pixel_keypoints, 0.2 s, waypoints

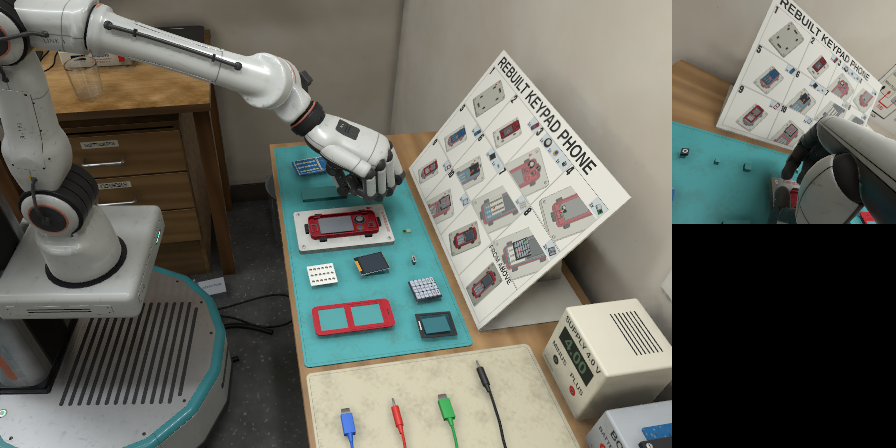R 64 -52 1027, 16 73 67, 96 6 -29, 2, tips 24 49 154, 25 84 157, 9 62 105, -14 57 94, -30 55 84. Base. Camera 704, 2 -72 -69

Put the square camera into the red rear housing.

R527356539527432535534436534t500501500i500500500m500500500r500500500l500500500 B500500500
